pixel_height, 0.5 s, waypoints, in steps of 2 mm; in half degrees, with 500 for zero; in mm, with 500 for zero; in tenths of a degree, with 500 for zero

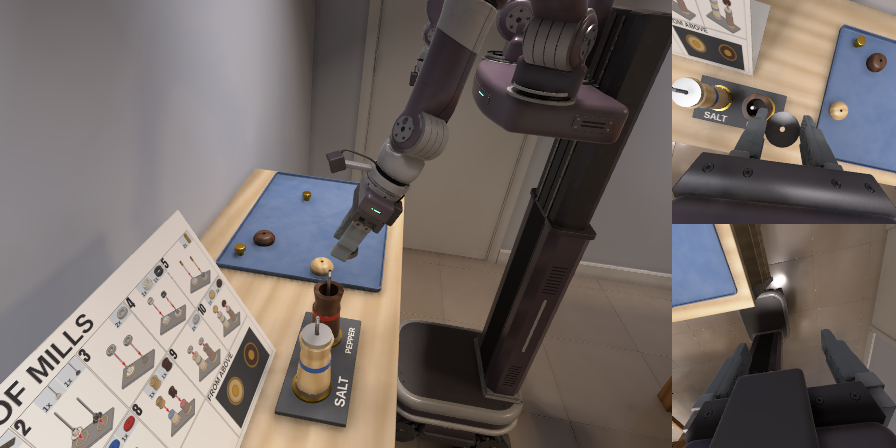R 286 367 1285, 0 100 0, 16 0 99, 94. L 42 401 592, -42 91 4, 9 -1 100, 43. Base. Camera 1431, 4 52 85, 100 -8 0

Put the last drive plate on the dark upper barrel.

R419111532501500500500 L347253516499499500490 B500501500
